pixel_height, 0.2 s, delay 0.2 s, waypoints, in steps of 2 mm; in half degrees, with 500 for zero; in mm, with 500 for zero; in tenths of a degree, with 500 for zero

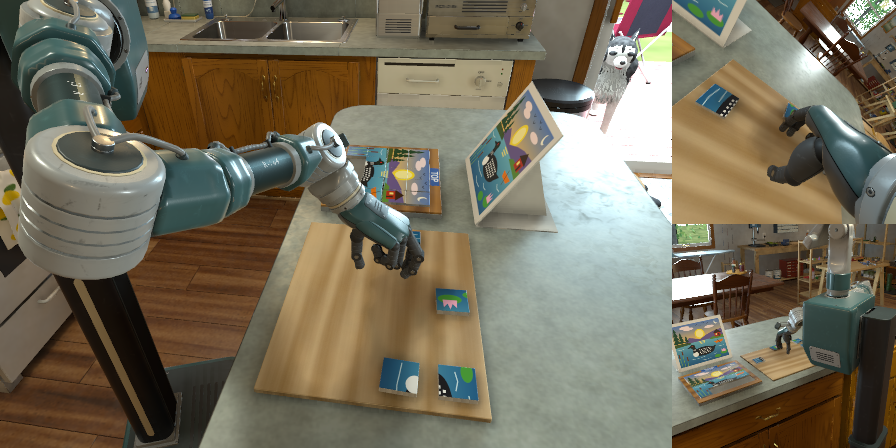R 65 485 560, -1 100 0, 98 1 -20, 58, tips 15 10 124, 24 83 125, 6 84 126, -10 40 66, -22 39 60. Base. Camera 1472, -1 58 81, 100 2 0

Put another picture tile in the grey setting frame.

R393324493498496498501t500500500i500500500m501500500r500500500l500500500 B500500500
